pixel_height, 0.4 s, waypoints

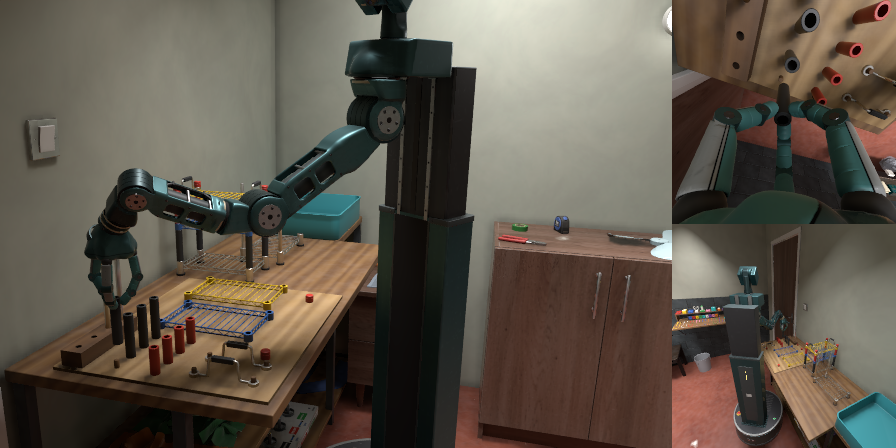R -439 443 1098, 0 100 -1, 92 0 -40, 15, tips 0 -16 152, 13 7 152, -14 8 152. Base. Camera 603, 0 24 97, 100 -2 0

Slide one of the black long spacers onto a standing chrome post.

R186285202501457498486t500510495i488493493m513492492
